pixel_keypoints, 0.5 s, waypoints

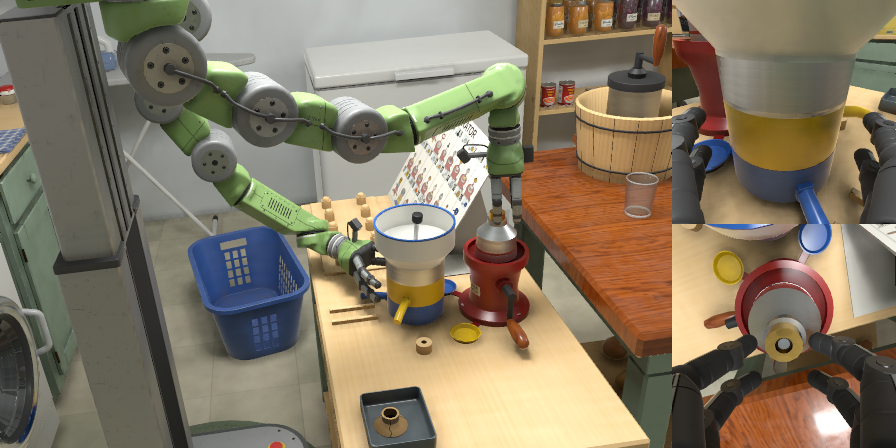R 340 -27 1361, 13 89 44, 17 -46 87, 42, tips 18 -30 147, 18 29 147, -18 29 147, -18 -29 147. L 132 111 1476, 75 35 -57, -66 38 -64, 126, tips 18 74 146, 18 -74 147, -18 -74 146, -18 74 147. Base. Camera 856, -7 -89 -46

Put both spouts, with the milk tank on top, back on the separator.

R664394507676478522649470502t500500500i500500500m500500500r500500500 L529564487555619488591571492i500500499m500500500r500500499 B500500500
